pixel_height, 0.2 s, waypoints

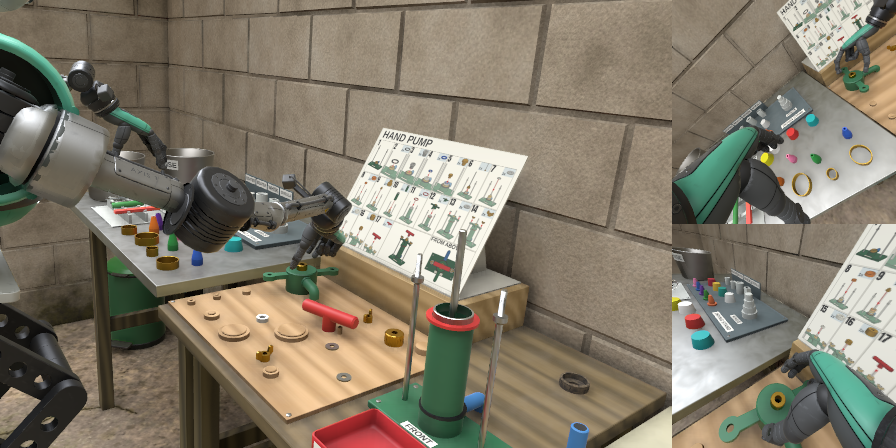R -45 423 1199, -41 89 20, 40 -2 92, 76, tips 15 2 125, 23 93 125, 6 93 125, -10 41 66, -21 39 59. L -440 259 1294, 0 100 0, -81 0 -59, 96, tips 15 12 123, 21 -106 124, 4 -106 125, -12 -107 122, -28 -104 102. Camera 501, 2 27 96, 100 -6 0

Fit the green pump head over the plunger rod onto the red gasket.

R303269047501500499501t500500500m500500500r500500500l500500500 L136165241500499500500
